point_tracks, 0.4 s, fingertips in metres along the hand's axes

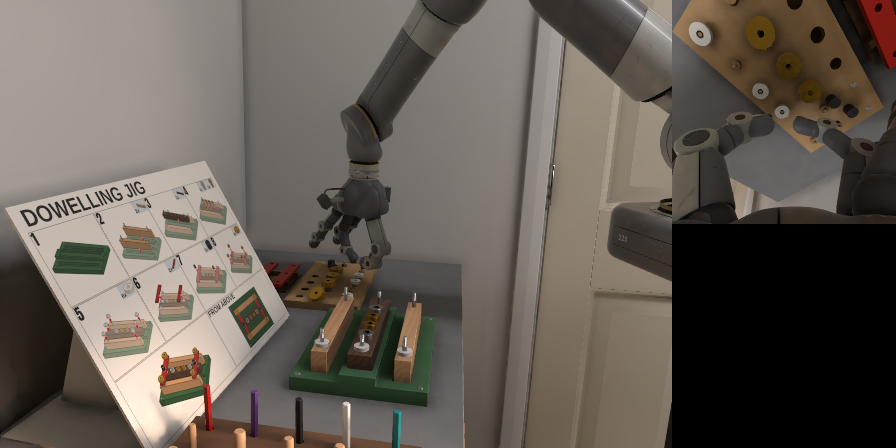R 46 79 1137, -4 96 27, -55 -25 80, 20, tips 0 -23 158, 30 124 157, 0 21 160, -30 125 157. Base. Camera 1243, 2 -97 -23
0: (361.0, 204.1, 1.105)
1: (363.7, 265.4, 1.121)
2: (352.0, 259.3, 1.154)
3 thumb: (0.000, -0.023, 0.158)
4 index: (0.030, 0.124, 0.157)
5 middle: (0.000, 0.021, 0.160)
6 ring: (-0.030, 0.125, 0.157)
base: (0.000, 0.000, 0.000)

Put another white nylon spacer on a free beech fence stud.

0: (360.6, 213.7, 1.109)
1: (363.4, 274.7, 1.125)
2: (351.7, 268.4, 1.158)
